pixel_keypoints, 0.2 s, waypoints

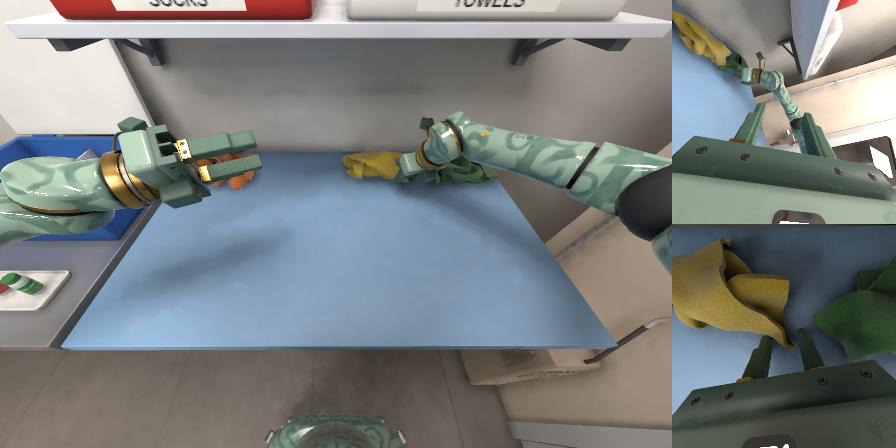R 196 -131 643, -16 19 97, 95 -23 20, 36. L -121 -99 312, 91 -32 26, 20 -21 -96, 51. Base. Head 0 50. Camera 1229, 0 -64 -77

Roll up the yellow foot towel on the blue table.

R590401500560432502573428498
